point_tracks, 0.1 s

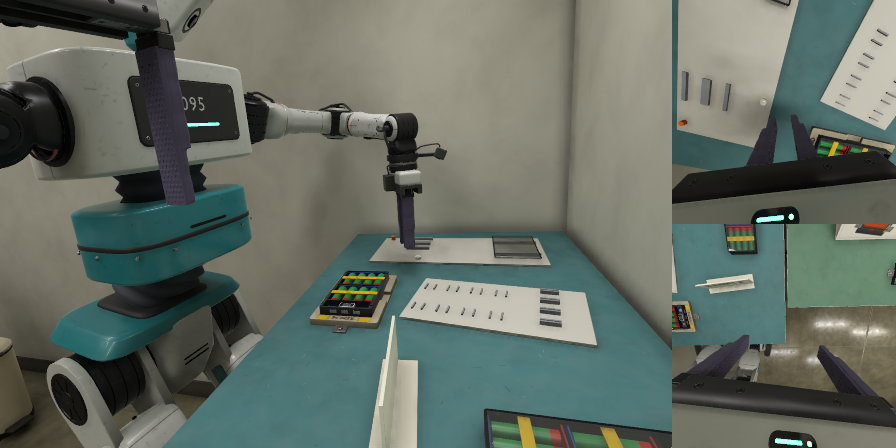R -162 -11 252, 10 97 23, -46 25 -85, 128. L 168 38 886, 10 97 22, 7 21 -97, 27. Base. Camera 329, -10 -97 -23
0: (42.1, 10.3, 0.224)
1: (181.8, 188.1, 0.315)
2: (-56.1, 239.1, 0.188)
10: (403.3, 188.8, 0.860)
11: (408.8, 241.9, 0.863)
12: (403.8, 236.8, 0.909)
base: (0.000, 0.000, 0.000)

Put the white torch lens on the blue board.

0: (42.4, 10.6, 0.224)
1: (181.9, 188.4, 0.315)
2: (-56.1, 239.3, 0.188)
10: (410.6, 190.7, 0.891)
11: (413.6, 242.0, 0.896)
12: (413.1, 236.4, 0.941)
